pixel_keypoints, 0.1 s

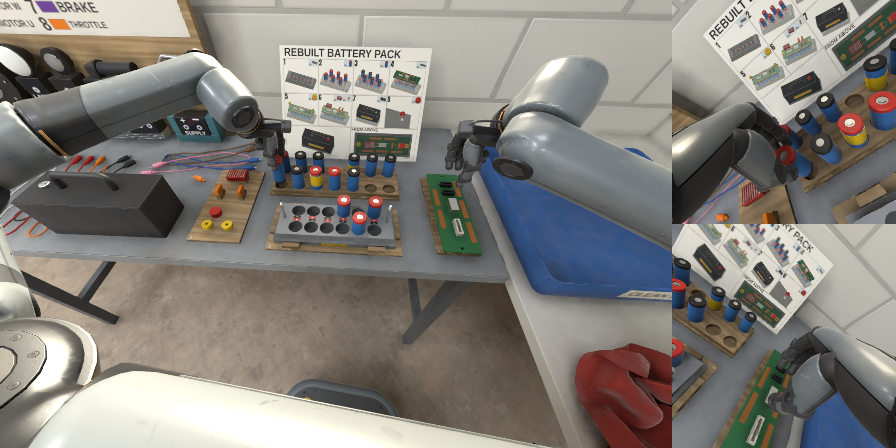R 250 -107 509, 1 62 78, 6 -78 62, 37, tips 17 20 123, 26 73 125, 6 74 125, -13 40 67. L -153 -163 629, 0 62 78, -7 78 -62, 25, tips 17 -26 124, 25 -68 125, 6 -67 124, -13 -41 61. Base. Head 9 52. Camera 496, 0 -62 -78

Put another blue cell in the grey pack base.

R647337499624437495616407503t500501500i500500500m500499500r500500500 L425306426436389444438377431t501488497i499506499m500505499r500500497 B500500500
